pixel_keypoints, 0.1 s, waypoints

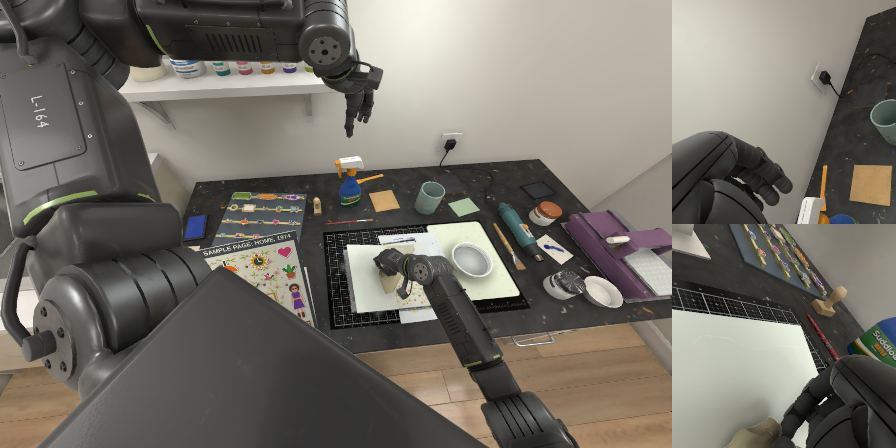R 147 146 714, -5 53 84, -64 -66 38, 0, tips 14 35 89, 16 46 91, 6 38 52, -8 36 47, -18 35 43. L 44 -210 471, 0 58 81, -52 69 -50, 49, tips 13 -9 105, 18 -71 106, 3 -70 105, -10 -71 102, -23 -73 92. Base. Head 31 54. Camera 694, 0 -58 -81

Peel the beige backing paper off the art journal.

R538532508533560508530553508t501504497i501494497m500500500r501499501l501499501 L526249500512363497528338503t500501500i500500500m500500500r500500500l500500500 B501500500 E496497
